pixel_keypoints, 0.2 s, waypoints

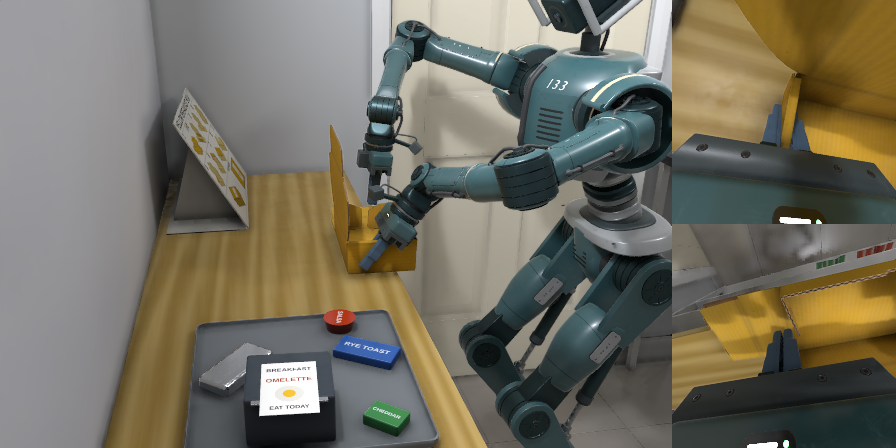R 85 -59 1611, -10 93 35, 14 36 -92, 2. L 60 77 1404, -60 77 23, -12 -37 92, 9. Base. Camera 1425, -1 -93 -38

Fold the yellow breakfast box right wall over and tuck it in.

R551380533537445538541455523 L564490502527554499529561503 B500500500
